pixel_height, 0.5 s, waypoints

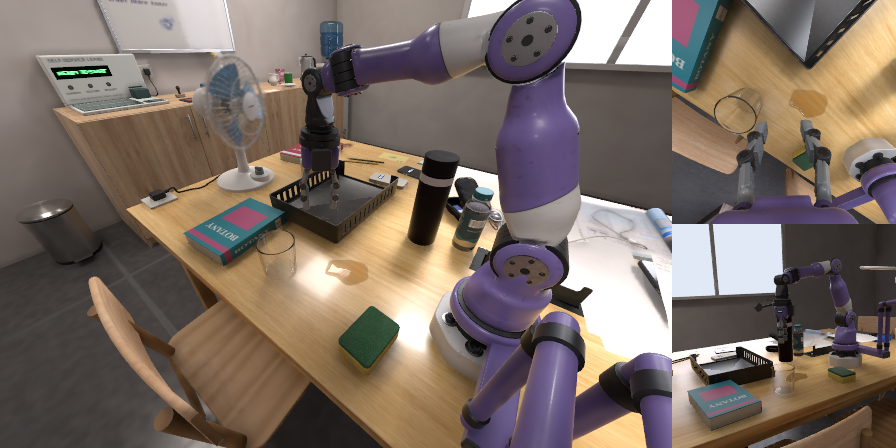R -33 254 420, -4 100 0, 99 4 13, 40. Camera 422, 0 59 81, 100 0 0

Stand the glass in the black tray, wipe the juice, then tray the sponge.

R292228122500523503500
